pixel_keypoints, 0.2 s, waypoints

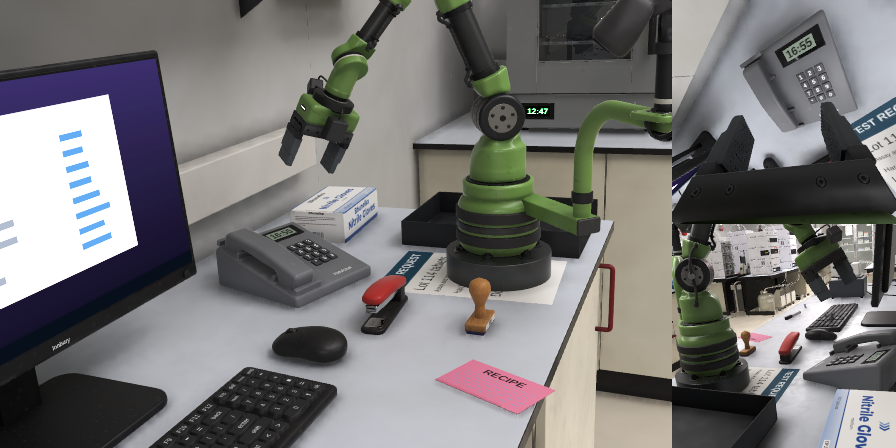R -47 -111 1322, -39 83 40, 82 11 56, 74. Camera 477, -6 -96 -28

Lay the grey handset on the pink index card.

R492315479441405485487411489
